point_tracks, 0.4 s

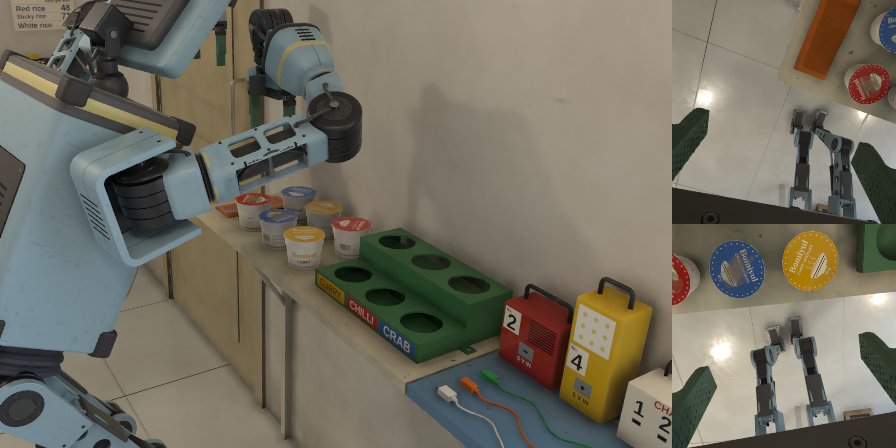R -136 -200 1484, -3 92 38, 64 31 -70, 110. L -320 -417 1767, -3 92 38, 64 31 -70, 110. Base. Camera 692, 3 -92 -38
0: (270.3, 70.2, 1.439)
1: (253.2, 121.1, 1.530)
2: (288.8, 134.6, 1.439)
10: (205.5, 6.4, 1.722)
11: (220.9, 60.2, 1.722)
12: (194.3, 52.7, 1.813)
base: (0.000, 0.000, 0.000)

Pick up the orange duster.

0: (270.8, 70.3, 1.439)
1: (253.6, 121.2, 1.530)
2: (289.2, 134.7, 1.438)
10: (205.9, 6.4, 1.722)
11: (221.3, 60.2, 1.722)
12: (194.6, 52.7, 1.813)
base: (0.032, 0.058, -0.072)
